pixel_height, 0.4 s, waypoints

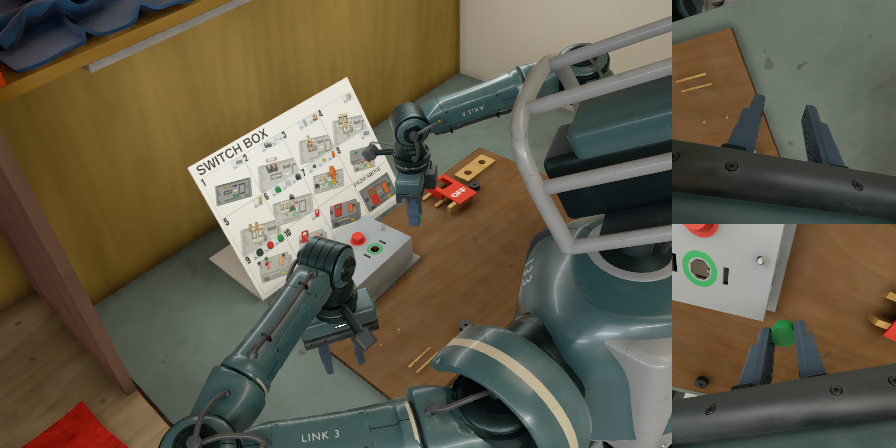R 56 844 1002, 1 100 0, 24 0 97, 21. L -85 814 639, 0 100 0, -96 0 -28, 39. Base. Camera 957, -8 64 76, 99 12 0

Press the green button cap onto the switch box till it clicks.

R380230112500496500491 L343359142 B500500500
